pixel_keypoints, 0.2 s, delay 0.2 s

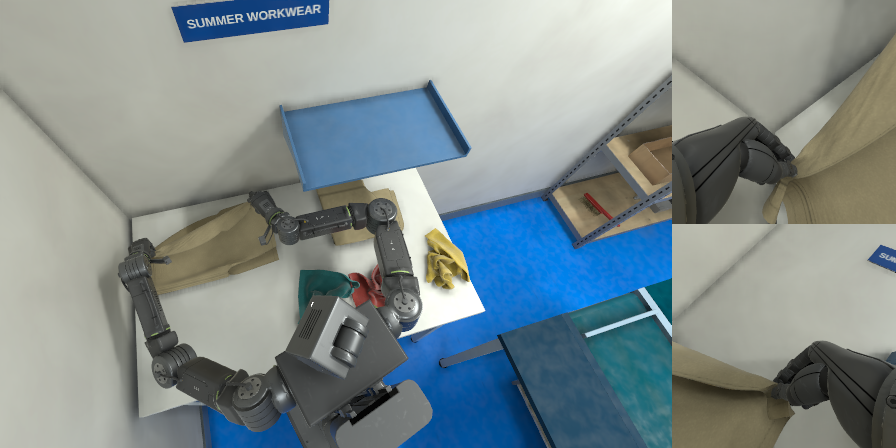R -283 -73 1178, -49 -12 86, -44 -82 -37, 0, tips 13 35 105, 18 47 107, 5 47 106, -11 39 102, -23 39 92. L -627 97 1189, -13 32 94, 43 87 -23, 0, tips 13 -33 105, 18 -45 106, 4 -44 106, -11 -39 103, -24 -40 92. Base. Camera 1214, 6 -47 -88

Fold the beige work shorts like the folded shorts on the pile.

R430469501421469501417462501t507545466i497471484m499484491r500501501l500500500 L306524504321542504319534504t507454467i497527485m500515491r500501499l500500500 B502500505
